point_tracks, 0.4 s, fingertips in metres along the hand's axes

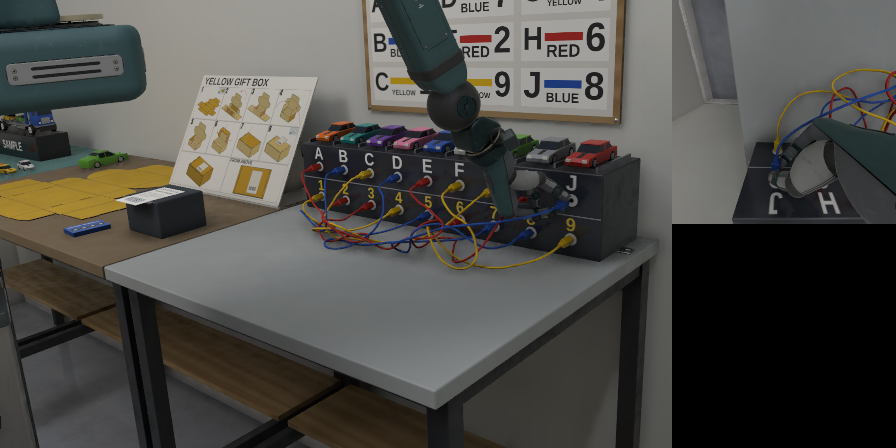R 343 -34 1123, 97 15 21, -23 86 45, 0, tips 16 37 124, 16 59 126, 7 45 62. Base. Camera 407, -7 -96 -28
0: (485.7, 188.2, 1.099)
1: (560.1, 195.2, 1.119)
2: (555.2, 206.7, 1.128)
3 thumb: (0.016, 0.037, 0.124)
4 index: (0.016, 0.059, 0.126)
5 middle: (0.007, 0.045, 0.062)
base: (0.000, 0.000, 0.000)

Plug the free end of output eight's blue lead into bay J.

0: (487.2, 189.2, 1.101)
1: (561.3, 195.2, 1.122)
2: (556.7, 206.5, 1.131)
3 thumb: (0.016, 0.047, 0.121)
4 index: (0.018, 0.046, 0.122)
5 middle: (0.007, 0.045, 0.063)
